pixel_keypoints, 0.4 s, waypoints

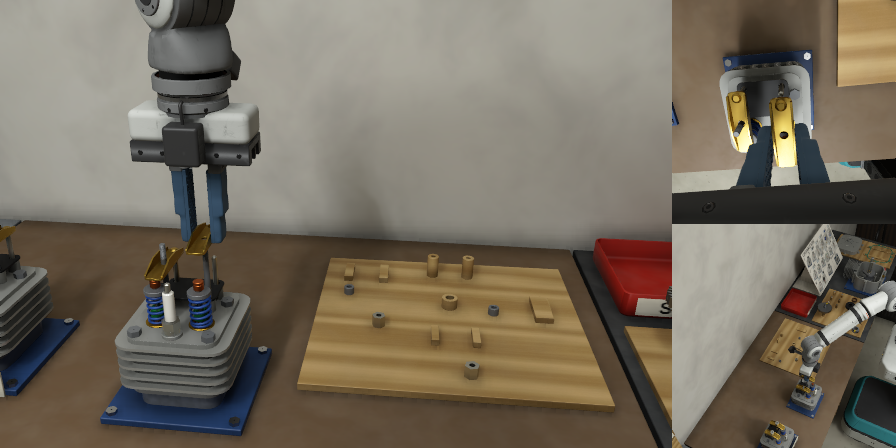R -130 4 662, 0 92 40, 99 5 -11, 18. Base. Camera 450, 0 -92 -40

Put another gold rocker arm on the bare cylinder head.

R358330503354507502382510504 B500500500
